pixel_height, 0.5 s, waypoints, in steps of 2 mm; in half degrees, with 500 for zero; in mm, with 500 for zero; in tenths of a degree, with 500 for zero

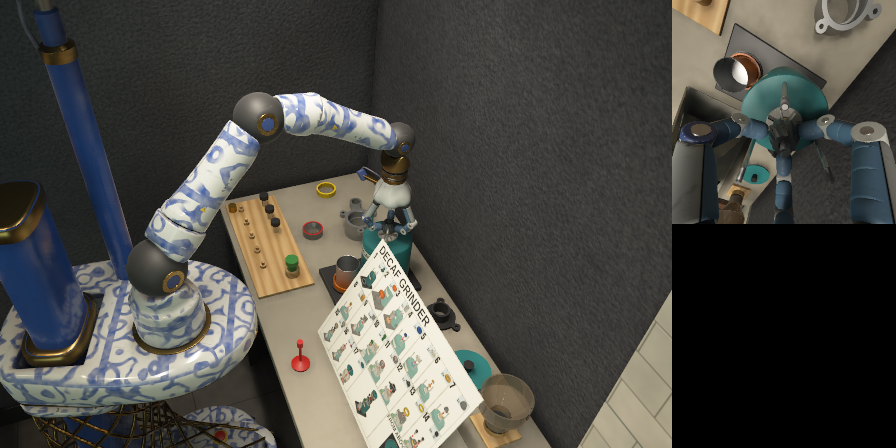R 149 972 1067, 0 100 -1, 94 0 35, 35, tips 0 -27 132, 22 13 132, -21 12 132. Base. Camera 1957, 1 67 74, 100 -2 0

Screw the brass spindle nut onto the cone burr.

R390211516500500500511t500496501i504503500m494503500 B500500500
